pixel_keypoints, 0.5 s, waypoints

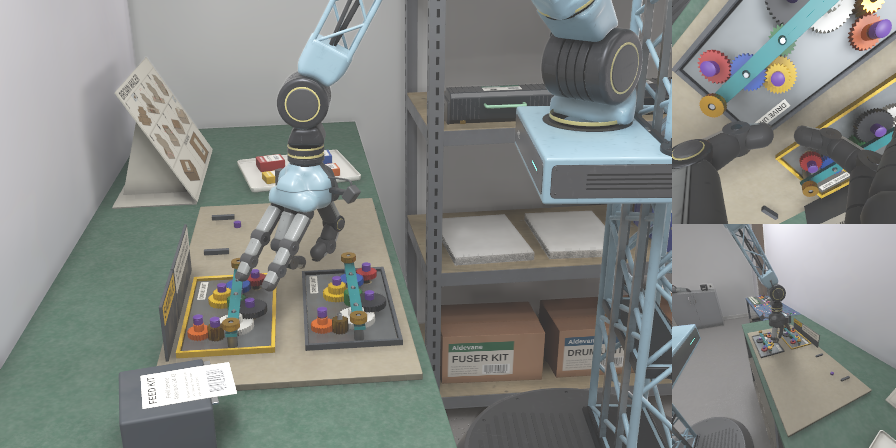R -47 63 1380, 1 94 35, -64 27 -72, 21, tips 0 -23 158, 30 125 157, 0 21 160, -30 124 157. Base. Camera 639, -3 -93 -37

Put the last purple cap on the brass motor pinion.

R434406620443493614431501619t500501500i500499501m500500500 B500500500
